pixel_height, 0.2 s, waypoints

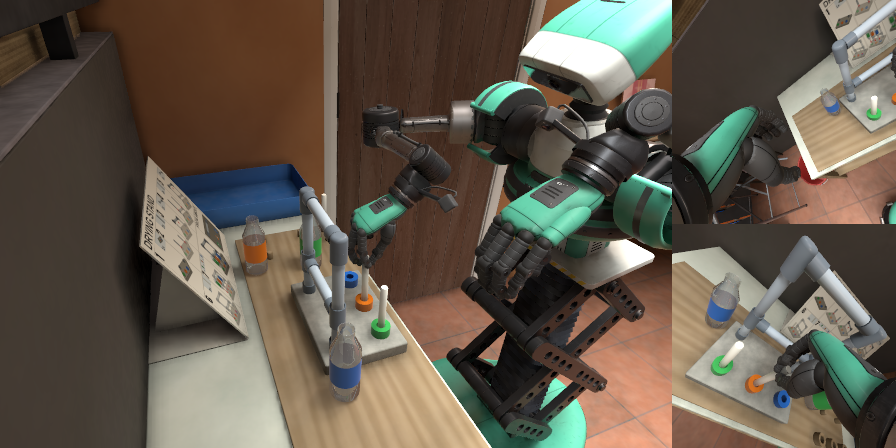R 68 480 669, -9 100 1, -93 -8 -35, 1, tips 14 38 123, 23 49 124, 7 60 126, -10 43 56, -22 42 51. L 229 321 424, 0 100 0, 94 0 34, 60, tips 15 -9 124, 21 -84 126, 4 -84 126, -13 -85 122, -27 -87 109. Camera 639, 0 51 86, 100 -1 0

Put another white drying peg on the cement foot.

R366267141500500499499t501514495i500501500m499486493r501499500l501498502 L511271318501501501499t500500500i500500500m500500500r500500500l500500500
